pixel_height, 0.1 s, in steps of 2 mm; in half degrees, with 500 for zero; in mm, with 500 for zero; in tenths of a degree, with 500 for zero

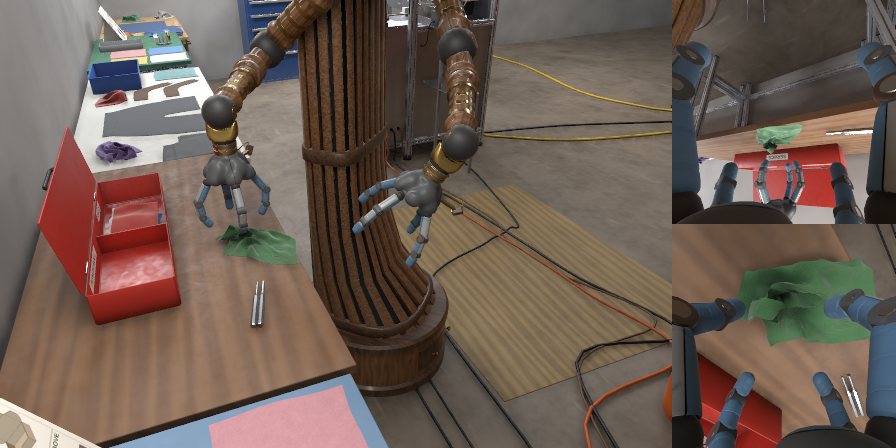R -290 646 1160, 0 100 0, 41 0 -91, 119, tips 0 -70 179, 71 0 179, 0 69 179, -70 0 179. L 108 655 1086, -57 82 7, 48 40 -78, 195, tips 0 109 179, 110 0 179, 0 -110 179, -110 0 179. Base. Camera 1599, -2 51 86, 100 3 0

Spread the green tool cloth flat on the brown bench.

R235214476500501500501t500501500i497500500m500499500r502500500 L386227472t500500500i500500500m500500500r500500500 B500500500
